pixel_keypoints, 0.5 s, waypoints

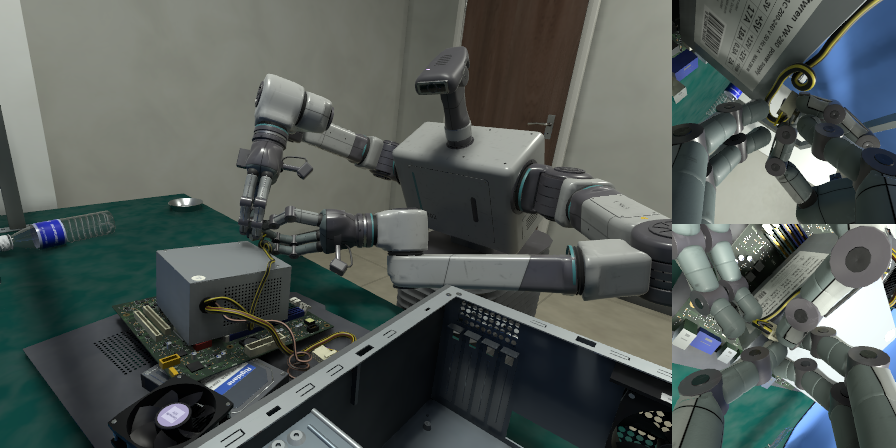R -142 8 639, -17 97 -18, 12 -16 -98, 0, tips 0 -6 144, 12 9 146, -12 -4 142. L -114 14 653, -100 2 -4, 2 -61 -79, 20, tips 0 19 146, 12 -19 147, -12 -17 146. Camera 355, 5 -95 -31

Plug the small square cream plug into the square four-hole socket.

R430406500416508500415505500t500531477i500465476m500481486 L500508499429500502432519496t500500500i500502501m500500500
